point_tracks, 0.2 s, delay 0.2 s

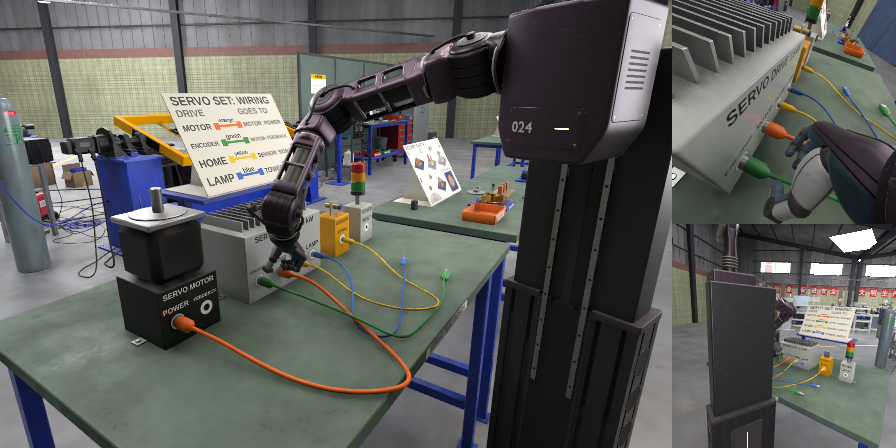R -138 113 963, -43 85 31, 58 0 82, 21, tips 13 16 91, 14 63 92, 5 36 62, -8 34 55, -18 33 50. Base. Camera 471, -1 -96 -29
0: (296.3, 227.9, 0.926)
1: (269.5, 272.3, 0.946)
2: (281.7, 270.6, 0.980)
3: (0.013, 0.016, 0.091)
4: (0.014, 0.063, 0.092)
5: (0.005, 0.036, 0.062)
6: (-0.008, 0.034, 0.055)
7: (-0.018, 0.033, 0.050)
base: (0.000, 0.000, 0.000)

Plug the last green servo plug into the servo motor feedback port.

0: (299.4, 226.5, 0.918)
1: (272.4, 271.4, 0.939)
2: (284.7, 269.6, 0.972)
3: (0.013, 0.015, 0.090)
4: (0.014, 0.063, 0.091)
5: (0.005, 0.037, 0.062)
6: (-0.009, 0.034, 0.055)
